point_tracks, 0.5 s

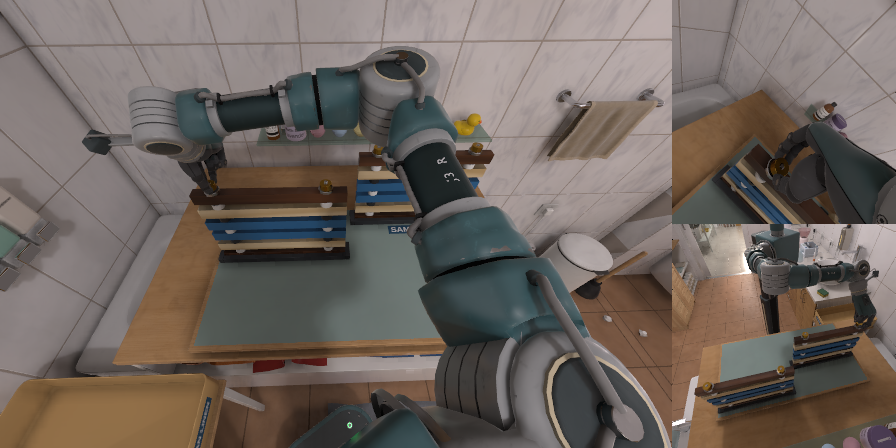R -283 -89 562, -1 64 77, -25 -74 62, 17, tips 13 31 124, 25 62 125, 6 64 125, -10 42 56, -22 42 51. Base. Head -32 50. Camera 1520, 0 -65 -76
0: (182.7, 133.4, 0.469)
1: (206.6, 188.5, 0.550)
2: (207.7, 177.5, 0.573)
3: (0.013, 0.031, 0.124)
4: (0.025, 0.062, 0.125)
5: (0.006, 0.064, 0.125)
6: (-0.010, 0.042, 0.056)
7: (-0.022, 0.042, 0.051)
base: (0.000, 0.000, 0.000)
head: (-0.559, 0.865)

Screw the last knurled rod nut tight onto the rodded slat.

0: (181.6, 132.8, 0.468)
1: (202.3, 185.5, 0.554)
2: (210.6, 179.7, 0.566)
3: (0.018, 0.050, 0.118)
4: (0.022, 0.053, 0.122)
5: (0.006, 0.054, 0.121)
6: (-0.010, 0.043, 0.056)
7: (-0.021, 0.041, 0.052)
